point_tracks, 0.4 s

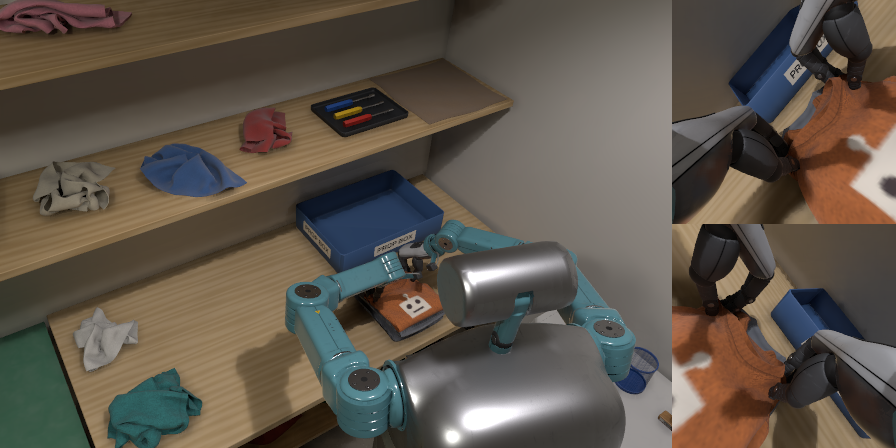R 211 150 1759, -1 78 62, -77 -40 50, 2, tips 14 34 125, 22 51 126, 1 50 126. L 104 199 1694, -1 79 62, 36 58 -73, 1, tips 18 -38 124, 17 -55 124, 6 -52 125. Base. Camera 1311, 4 -76 -65
0: (411.5, 243.0, 1.685)
1: (410.9, 276.3, 1.754)
2: (404.6, 272.9, 1.765)
3: (0.014, 0.034, 0.125)
4: (0.022, 0.051, 0.126)
5: (0.001, 0.050, 0.126)
10: (374.2, 262.3, 1.620)
11: (373.7, 296.8, 1.686)
12: (370.7, 291.9, 1.702)
13: (0.018, -0.038, 0.124)
14: (0.017, -0.055, 0.124)
15: (0.006, -0.052, 0.125)
base: (0.000, 0.000, 0.000)

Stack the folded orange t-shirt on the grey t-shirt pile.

0: (411.3, 242.8, 1.687)
1: (410.4, 276.0, 1.756)
2: (404.7, 272.9, 1.766)
3: (0.019, 0.073, 0.106)
4: (0.018, 0.025, 0.112)
5: (0.005, 0.038, 0.119)
10: (373.2, 262.1, 1.622)
11: (372.6, 296.6, 1.689)
12: (369.6, 291.8, 1.703)
13: (0.020, -0.071, 0.107)
14: (0.020, -0.038, 0.116)
15: (0.005, -0.041, 0.119)
